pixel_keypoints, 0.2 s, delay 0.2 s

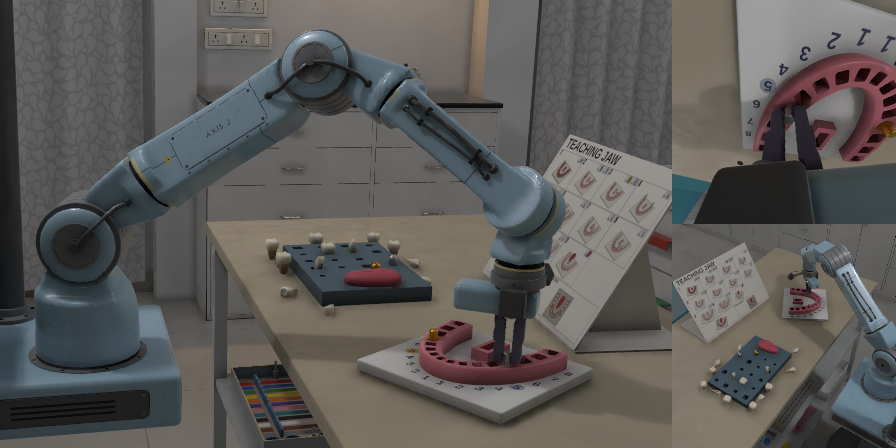R 227 166 1250, -4 97 22, -94 -11 31, 11. Base. Camera 494, 3 -97 -23

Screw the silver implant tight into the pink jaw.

R679558499677697493667687504 B500500500
